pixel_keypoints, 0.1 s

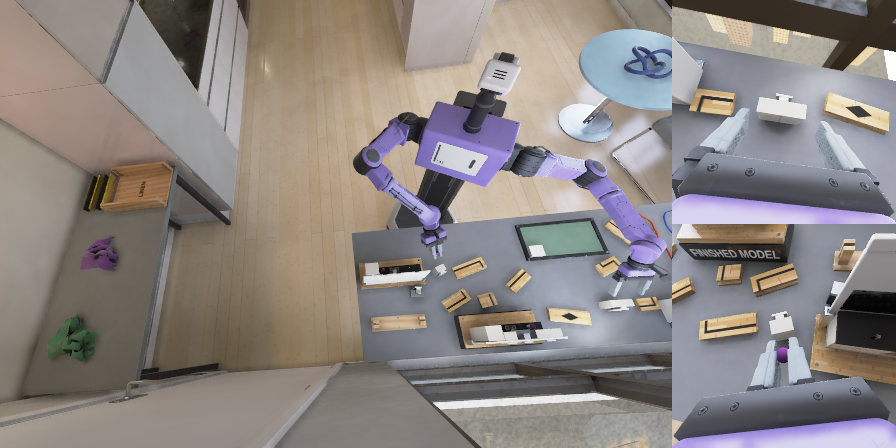R 445 134 1235, 31 82 48, -92 38 -6, 16. L 1162 269 1115, 10 89 45, -99 7 7, 93. Base. Camera 1347, -9 -38 -92

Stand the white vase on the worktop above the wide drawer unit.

R588513486590547486586549488 L800562500773600500803597500 B500500500
